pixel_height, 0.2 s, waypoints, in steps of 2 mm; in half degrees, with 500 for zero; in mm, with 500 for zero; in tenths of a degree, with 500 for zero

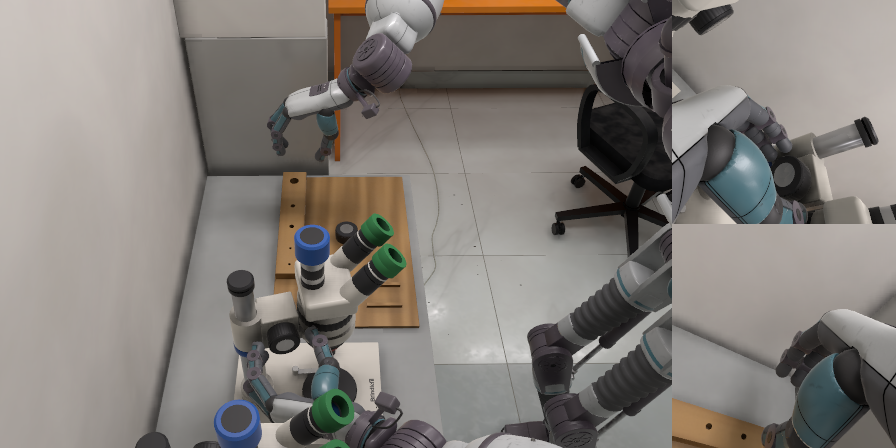R -72 840 1067, -17 98 3, -97 -18 16, 57, tips 21 19 153, 34 97 155, 9 97 155. L -76 834 581, -26 1 97, 94 -23 25, 61, tips 22 -17 153, 33 -99 155, 9 -99 155. Base. Camera 1893, 0 70 71, 100 0 0

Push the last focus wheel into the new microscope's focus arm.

R301148527500500500499t500500500 L293359530500500500513t500508500i500492500m500492500 B500500500
